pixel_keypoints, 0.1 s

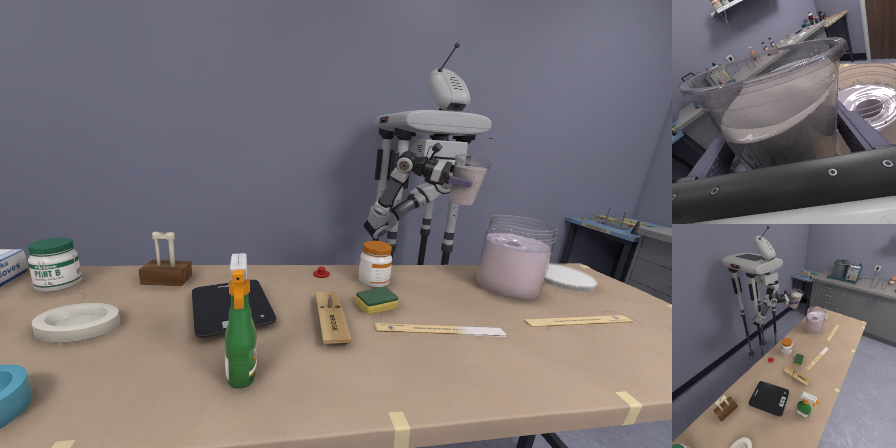R 457 -154 1057, 89 32 -32, -44 43 -79, 96. Base. Camera 421, 6 -96 -28

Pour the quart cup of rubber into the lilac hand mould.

R596424500632431503630446509 B500500500
